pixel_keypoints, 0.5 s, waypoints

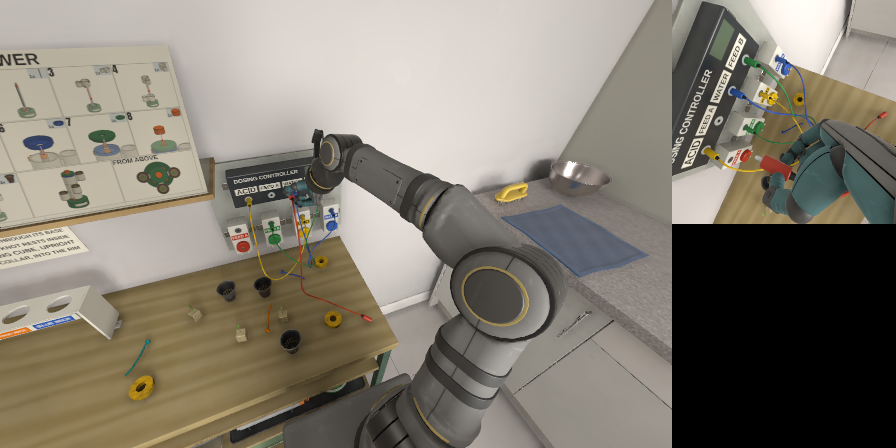R -116 -62 609, -91 14 39, 41 46 79, 3, tips 15 27 90, 15 48 91, 5 38 52. Base. Head -20 40. Camera 744, 0 -77 -64

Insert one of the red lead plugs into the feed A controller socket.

R472465669437473681440478666t503516492i504485489m500500500 B500500500
